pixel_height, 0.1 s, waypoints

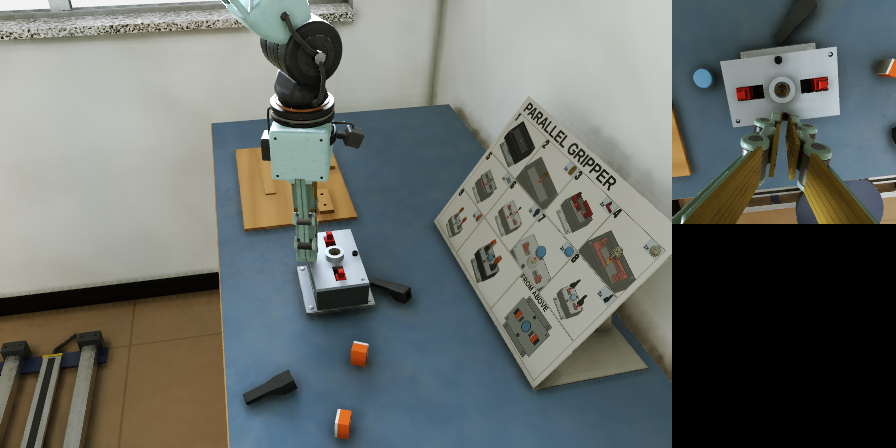R -42 610 746, 0 100 -1, -7 -1 -100, 7. Camera 710, 1 60 80, 100 -1 0

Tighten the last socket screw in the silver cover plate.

R306244100501539500493
